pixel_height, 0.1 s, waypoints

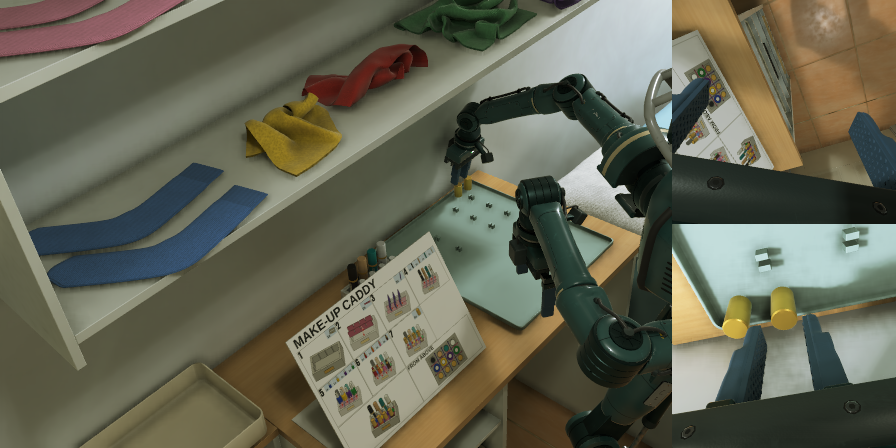R 192 1294 1849, -16 98 14, -70 -1 -72, 30. L 244 1032 1100, 0 100 0, 19 0 -98, 110. Base. Camera 1362, -7 61 79, 99 12 0

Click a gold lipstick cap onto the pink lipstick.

R458176066500499500500 L533287330 B500500500
